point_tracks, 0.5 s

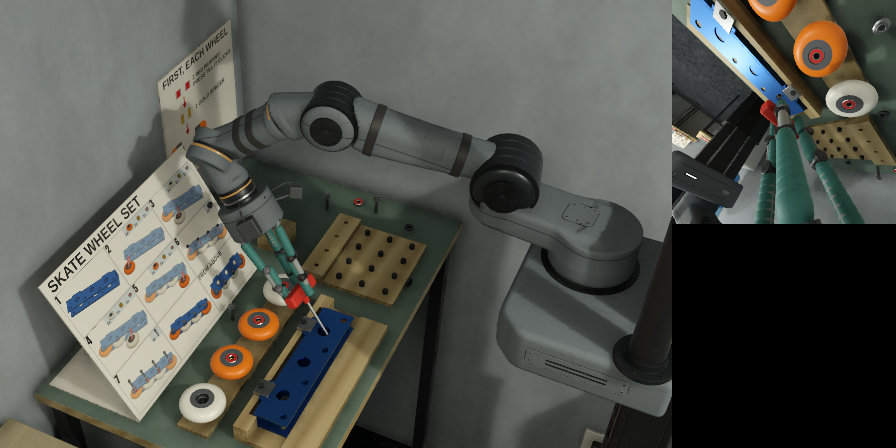R -69 120 1661, 47 82 32, -76 20 62, 30. Base. Camera 1304, 1 -75 -66
0: (263.4, 235.0, 1.622)
1: (306.8, 287.3, 1.645)
2: (286.6, 291.5, 1.676)
base: (0.000, 0.000, 0.000)

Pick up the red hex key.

0: (257.5, 235.8, 1.575)
1: (293.9, 288.2, 1.623)
2: (284.8, 289.5, 1.634)
